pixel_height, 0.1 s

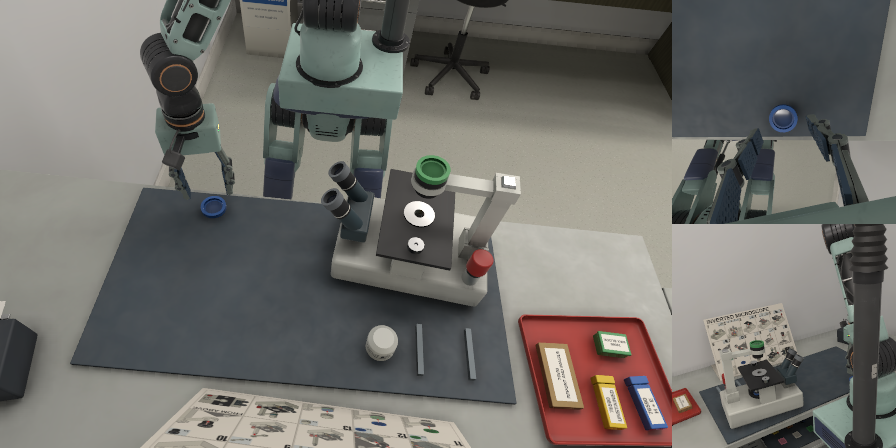R -219 681 541, 0 100 0, -98 0 -18, 70. Base. Camera 767, 4 83 56, 100 -5 0

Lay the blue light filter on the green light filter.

R207187083500500500500
